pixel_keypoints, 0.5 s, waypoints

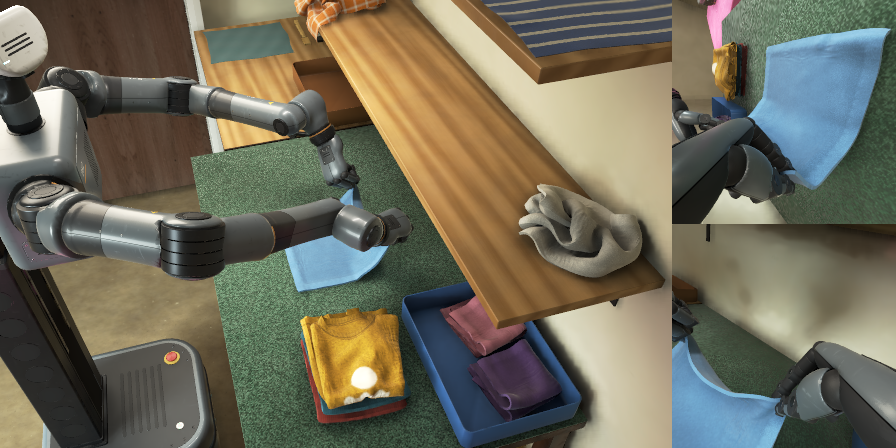R 110 29 1375, -5 43 90, 83 -48 28, 0, tips 13 43 124, 24 52 125, 6 45 64, -14 43 57. L 42 -101 1529, 64 36 68, 0 -88 47, 0, tips 14 -39 125, 24 -52 125, 6 -45 63, -14 -43 56. Base. Camera 1070, -2 -73 -68

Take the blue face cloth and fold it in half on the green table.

R488505490488544491494534490t505518493i498482492r500500500 L439420489471447493470458493t504479492i498519492m500500501r500500500 B500500500
